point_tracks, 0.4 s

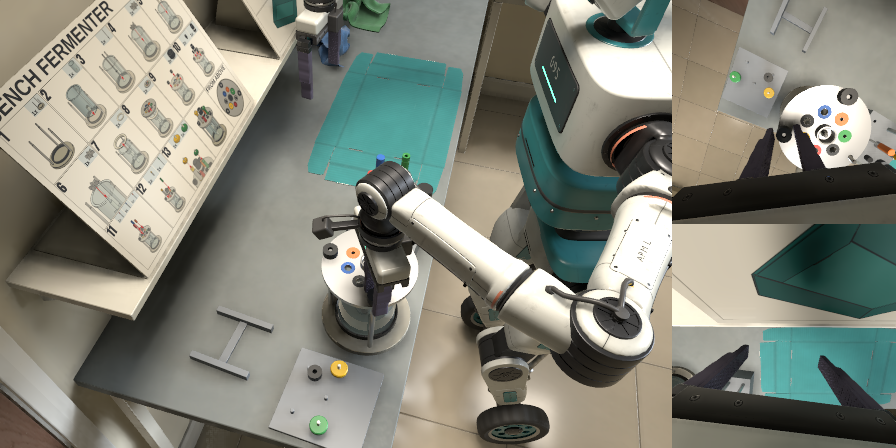R -33 -330 1226, -1 64 77, 41 -70 58, 128. L 66 121 916, 1 64 77, -25 -75 62, 36. Base. Camera 973, 0 -63 -77
0: (319.1, 24.8, 1.133)
1: (305.4, 93.1, 1.183)
2: (333.7, 56.5, 1.269)
10: (378.7, 253.0, 0.823)
11: (369.9, 282.2, 0.933)
12: (379.9, 310.3, 0.899)
base: (0.000, 0.000, 0.000)

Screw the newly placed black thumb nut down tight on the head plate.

0: (319.1, 24.9, 1.133)
1: (305.4, 93.2, 1.183)
2: (333.7, 56.6, 1.269)
10: (378.6, 253.0, 0.823)
11: (367.0, 290.4, 0.923)
12: (381.9, 301.5, 0.909)
base: (0.000, 0.000, 0.001)
